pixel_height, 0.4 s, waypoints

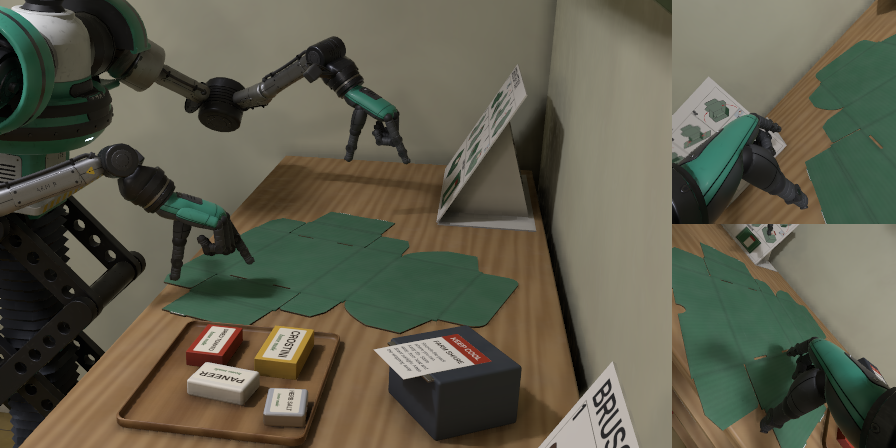R -183 492 1250, 16 99 2, 96 -16 22, 72, tips 15 -12 123, 15 106 124, 6 43 75, -10 40 66, -21 39 60. L 88 397 1591, 7 100 -4, -91 8 41, 72, tips 15 12 123, 15 -106 124, 6 -44 74, -10 -40 66, -21 -39 60. Base. Camera 533, 1 32 95, 100 -2 0

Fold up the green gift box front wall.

R211264042500500500499t500500500i500500500m500501500r500500500l500499501 L409204067497521492499t500500500i500500500m500500501r500500500l500500500 B500500500
